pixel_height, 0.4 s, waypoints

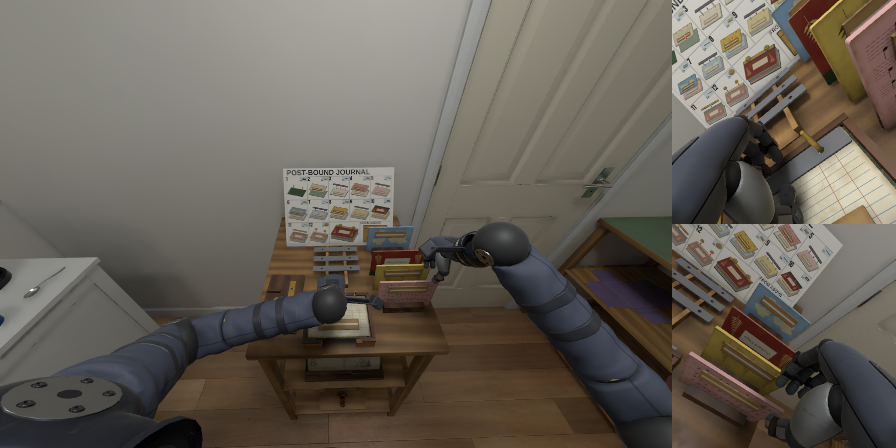R 239 441 359, 0 100 1, -3 -1 100, 29, tips 15 25 124, 21 69 125, 4 69 125, -13 70 121, -28 71 109. L 5 595 376, 1 99 11, -3 11 -99, 15, tips 17 -26 107, 17 -68 108, 6 -43 70, -10 -41 61, -22 -41 55. Base. Camera 632, 0 63 78, 100 0 0

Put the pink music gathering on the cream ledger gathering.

R431270190500500500499t500500500i500499500m500500500r500500500l500500500 L337298042500500500501t500500500i500500500m500500503r500500503l501501503 B500500500
